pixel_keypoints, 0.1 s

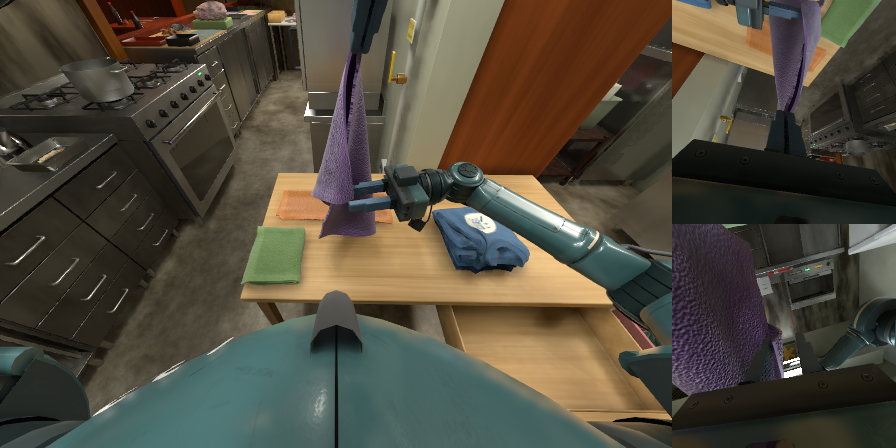R 32 -48 420, -99 15 -5, 14 73 -67, 32. L 32 -239 289, -12 14 98, -99 7 -13, 3. Base. Head 0 49. Camera 1349, 0 -66 -75

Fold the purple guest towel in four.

R578447499514448500519475500 L559084498517223499530224498 B500500500 E500500
